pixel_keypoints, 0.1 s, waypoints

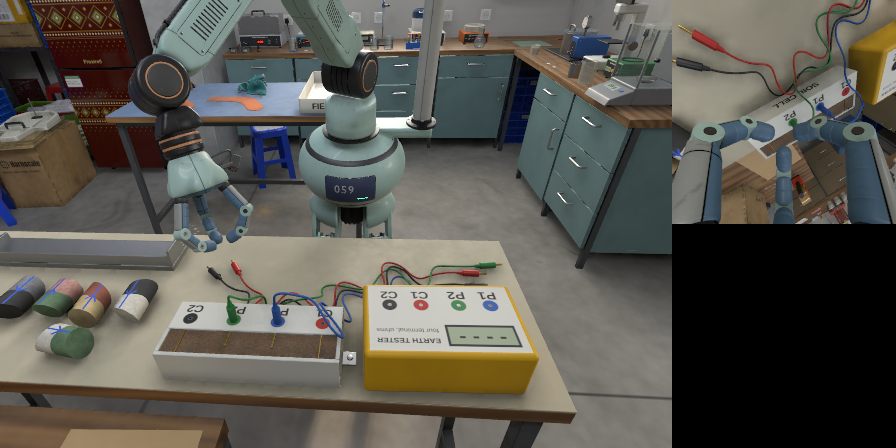R -184 34 623, 28 92 26, 47 10 -87, 23, tips 0 -20 132, 17 9 133, -17 9 133. Base. Camera 516, -3 -83 -56

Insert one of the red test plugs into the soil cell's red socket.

R370411502388504538394517553t500501500i499500500m500500499 B501501500
